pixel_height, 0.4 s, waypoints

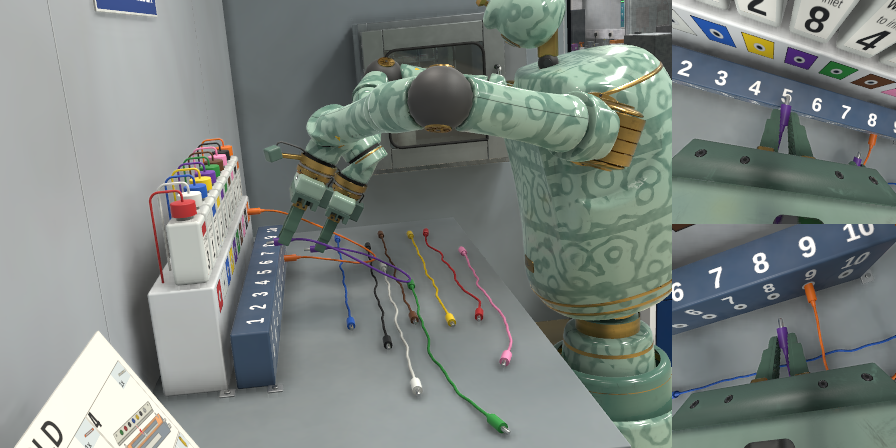R -70 425 1481, -50 87 2, 3 -1 100, 13. L -124 352 1297, -49 87 -4, -9 0 100, 12. Base. Camera 504, -2 25 97, 100 9 0

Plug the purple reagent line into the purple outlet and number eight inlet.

R303259049500493501488 L259242144500505500488 B500500500
